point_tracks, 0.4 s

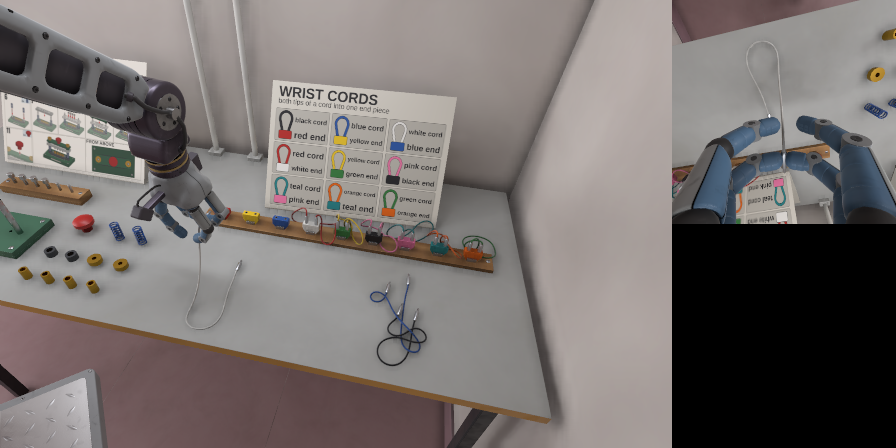R -248 8 691, 0 64 77, -93 -28 24, 17, tips 19 -11 141, 18 22 145, -18 9 131, -18 -10 131. Camera 622, 3 -74 -67
0: (176.0, 178.9, 0.599)
1: (206.1, 230.1, 0.687)
2: (188.9, 224.3, 0.696)
3: (0.019, -0.011, 0.141)
4: (0.018, 0.022, 0.145)
5: (-0.018, 0.009, 0.131)
6: (-0.018, -0.010, 0.131)

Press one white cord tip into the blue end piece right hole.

0: (128.2, 150.8, 0.465)
1: (182.8, 202.0, 0.570)
2: (174.4, 183.7, 0.583)
4: (0.018, 0.021, 0.144)
5: (-0.018, -0.018, 0.110)
6: (-0.018, 0.017, 0.110)
